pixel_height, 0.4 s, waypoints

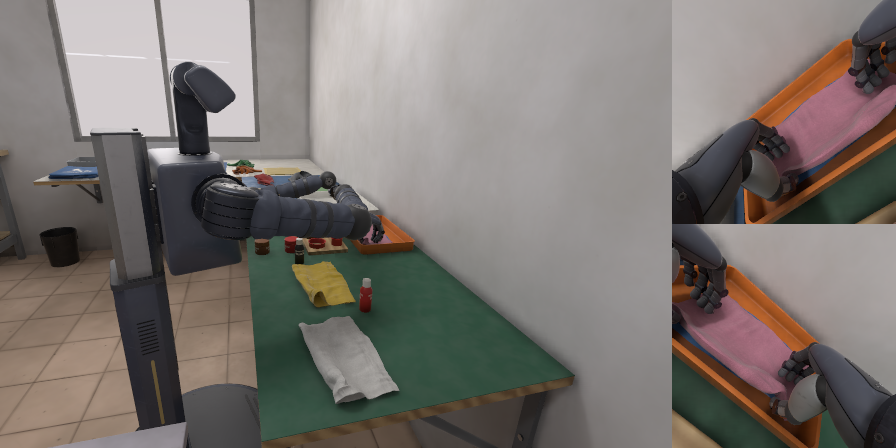R 136 490 1254, 3 100 5, 92 -5 39, 32, tips 15 23 124, 21 70 125, 4 71 125, -12 71 121, -28 73 109. L 91 491 1428, 6 100 -3, -98 5 -20, 33, tips 15 -23 124, 21 -71 125, 4 -70 126, -12 -71 121, -28 -73 109. Base. Camera 522, 1 33 95, 100 -3 0

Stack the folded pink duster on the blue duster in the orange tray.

R367233053t500500500i500501500m500500500r500500500l500500500 L353219051500500500499t500500500i500500500m500500500r500500500l499501500 B500500500
